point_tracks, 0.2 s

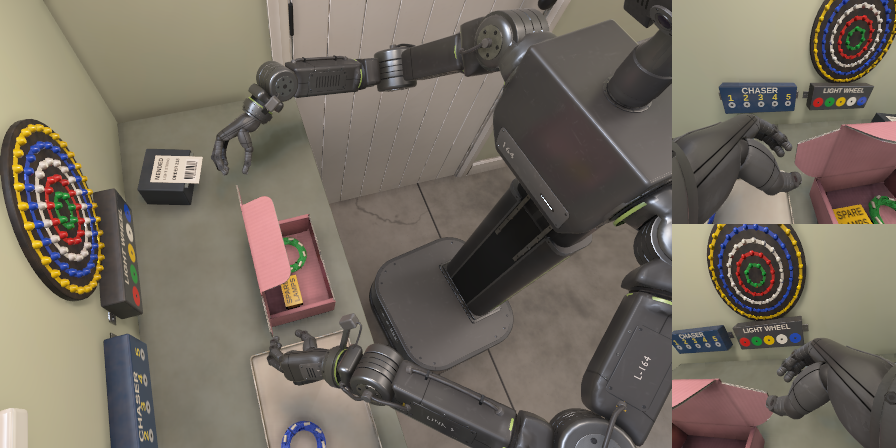R -213 -115 929, 2 97 25, -100 4 -8, 28, tips 13 19 105, 17 59 106, 3 59 106, -11 60 102, -23 62 92. L -86 209 804, -34 -25 91, 90 -37 24, 28, tips 12 -19 105, 20 -59 105, 5 -60 105, -8 -34 55, -18 -33 50. Base. Camera 1005, 5 -43 -90
0: (229.3, 109.2, 0.899)
1: (245.3, 167.8, 0.931)
2: (222.2, 168.5, 0.927)
3: (0.013, 0.019, 0.105)
4: (0.017, 0.059, 0.106)
5: (0.003, 0.059, 0.106)
6: (-0.011, 0.060, 0.102)
7: (-0.023, 0.062, 0.092)
10: (306.0, 375.1, 0.695)
11: (299.6, 332.6, 0.809)
12: (275.1, 344.0, 0.798)
13: (0.012, -0.019, 0.105)
14: (0.020, -0.059, 0.105)
15: (0.005, -0.060, 0.105)
16: (-0.008, -0.034, 0.055)
17: (-0.018, -0.033, 0.050)
base: (0.000, 0.000, 0.000)

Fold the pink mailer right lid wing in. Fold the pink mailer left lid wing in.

0: (229.5, 109.2, 0.900)
1: (245.4, 167.9, 0.931)
2: (222.2, 168.5, 0.927)
7: (-0.023, 0.063, 0.092)
10: (297.3, 388.3, 0.683)
11: (287.8, 337.8, 0.792)
12: (263.0, 350.7, 0.780)
14: (0.020, -0.059, 0.106)
17: (-0.018, -0.033, 0.051)
